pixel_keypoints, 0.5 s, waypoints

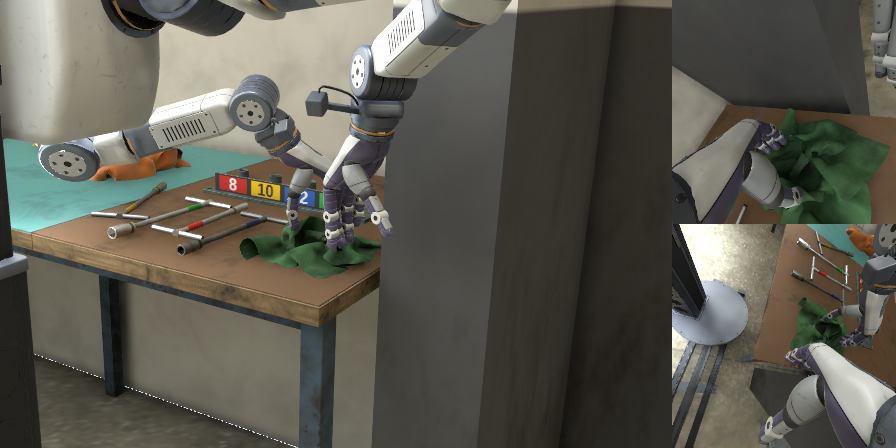R 32 14 1108, 22 97 -1, -57 14 81, 96, tips 15 -12 123, 21 106 124, 4 106 125, -13 107 122, -28 104 102. L -29 -5 1338, -3 96 29, -94 7 -33, 67, tips 15 -6 124, 21 -88 126, 4 -87 125, -12 -88 122, -27 -90 109. Camera 439, 3 -96 -29

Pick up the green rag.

R503387500t500500500i500500500r500500500 L483417507461523509501519505t500492500i500508500m500510500r500510500l500513500
